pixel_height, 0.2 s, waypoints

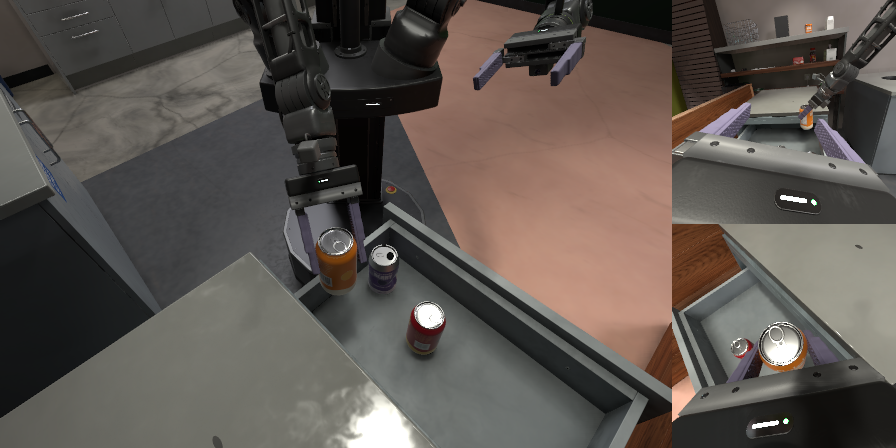R -22 461 330, 16 76 -63, -97 -1 -26, 66. L 282 291 565, -62 7 -78, -72 33 61, 110. Camera 729, -4 75 66, 100 5 0

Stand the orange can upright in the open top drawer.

R344275219500499499490 L514077438500500500500
